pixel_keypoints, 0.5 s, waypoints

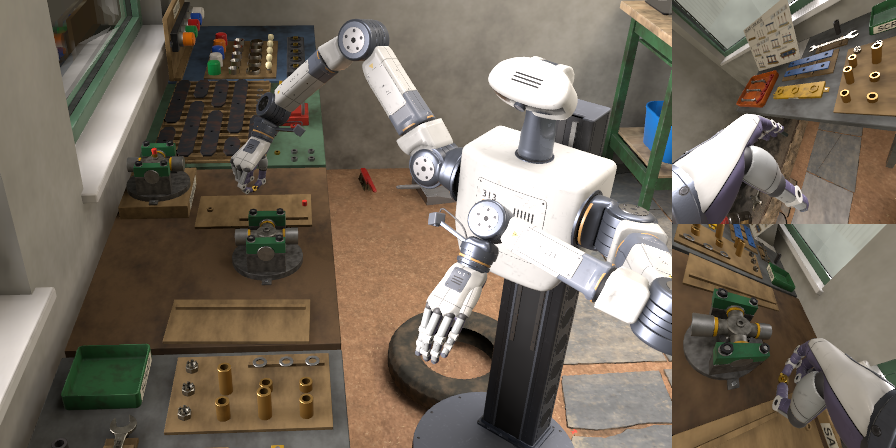R -218 -85 1960, -4 87 49, -59 38 -71, 4, tips 18 33 106, 18 59 108, 7 44 65, -10 42 58, -22 41 53. L 189 198 1342, -1 85 52, 66 -39 64, 96, tips 15 12 123, 21 -106 124, 4 -106 125, -13 -107 122, -28 -104 102. Base. Camera 1085, 1 -85 -52

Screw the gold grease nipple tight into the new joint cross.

R407407482426472465422476468t500503498i501496498m500501501r500500500l500500500 L609582500 B500500500
